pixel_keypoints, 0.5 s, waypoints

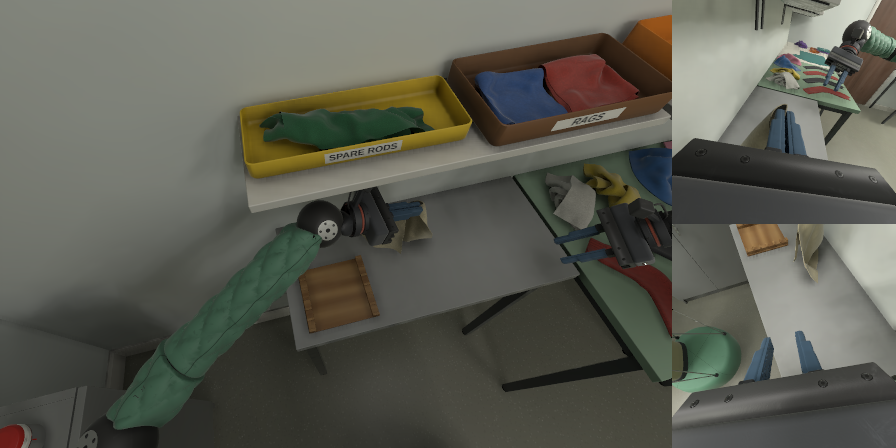R 474 54 653, -69 32 65, -5 -92 40, 32. L 164 -31 657, 93 -15 34, 31 81 -49, 2. Base. Camera 748, -3 -52 -85

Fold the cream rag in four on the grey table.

R789508500720557487710517493 L544523422596510444593500439 B500500500
